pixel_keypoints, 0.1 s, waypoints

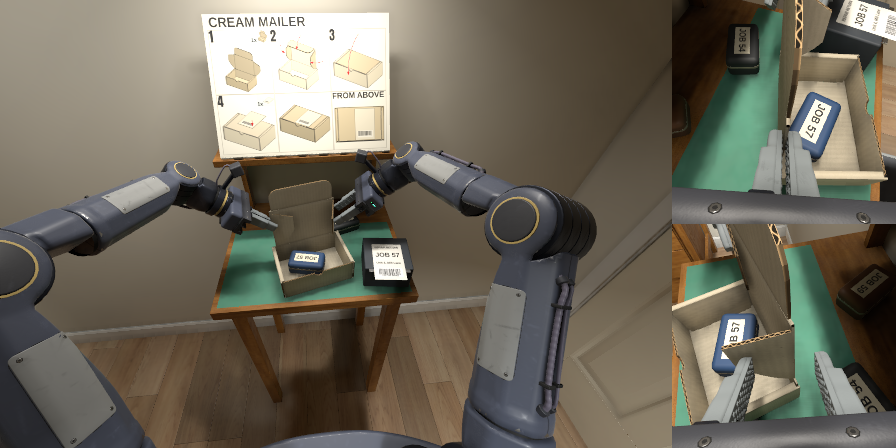R 9 -30 715, -74 49 46, 2 -67 75, 50. L -162 2 679, 70 37 61, 29 63 -72, 3. Camera 595, 0 -75 -67

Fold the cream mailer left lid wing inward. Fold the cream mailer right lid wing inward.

R539444502502497496503469504 L390470503435502506434496498
